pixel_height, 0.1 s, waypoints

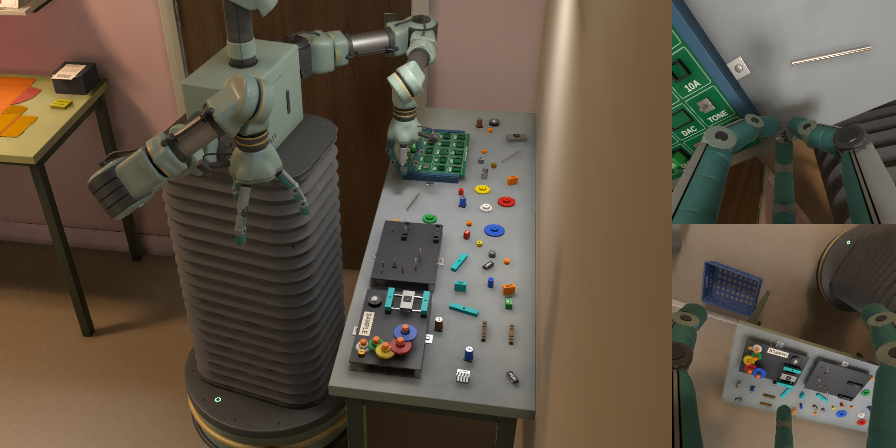R -177 843 1202, 0 100 0, 38 0 93, 142, tips 0 -82 147, 71 41 147, -71 41 147. L 132 1104 1763, 0 100 -1, -15 -1 -99, 12, tips 0 13 147, 12 -7 146, -12 -7 146. Base. Camera 1164, -3 59 81, 100 4 0

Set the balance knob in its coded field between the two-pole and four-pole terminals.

R260213320500500500500t500500500 L406156066499532499488t500495498i494504497m506504497 B500500500
